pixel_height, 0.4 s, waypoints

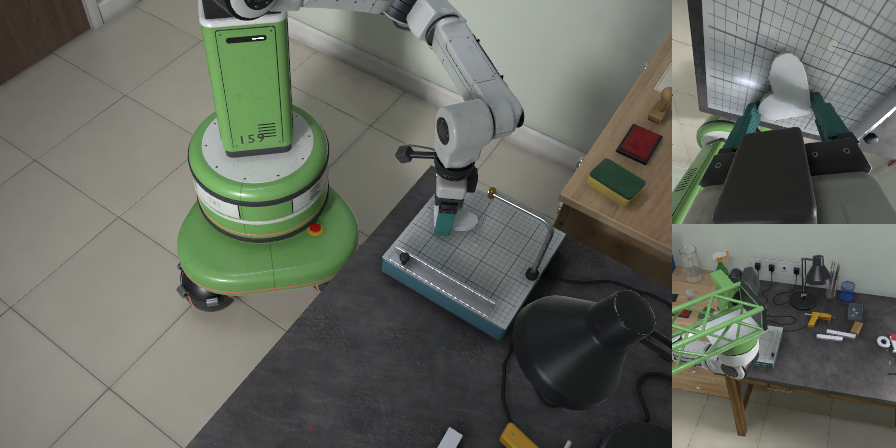R 215 964 770, 0 100 1, -10 0 -99, 76. Camera 1029, 1 79 61, 100 -1 0

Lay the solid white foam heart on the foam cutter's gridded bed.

R441210067500500500509
